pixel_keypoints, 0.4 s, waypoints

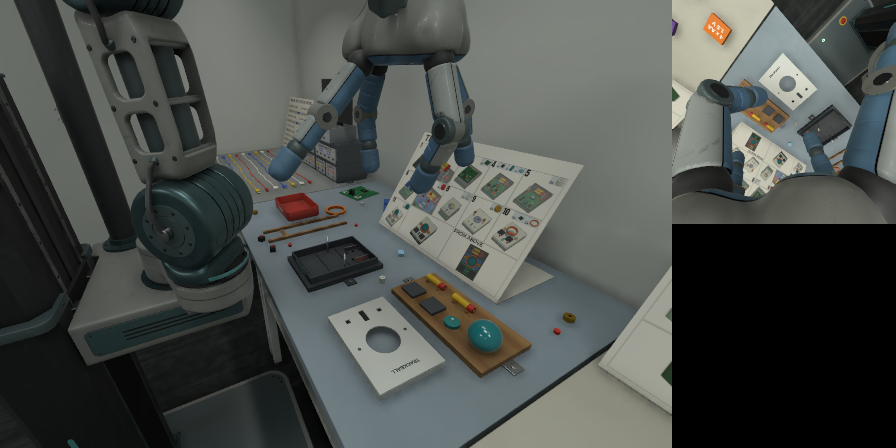R 64 -62 318, 2 89 45, -43 -39 81, 71, tips 0 -39 158, 124 0 138, 0 51 163, -96 0 156. Base. Camera 1224, -2 -89 -45

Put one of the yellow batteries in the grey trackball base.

R575211519591422531545396504t500500500i500500500m500490496r509500502 B500500500
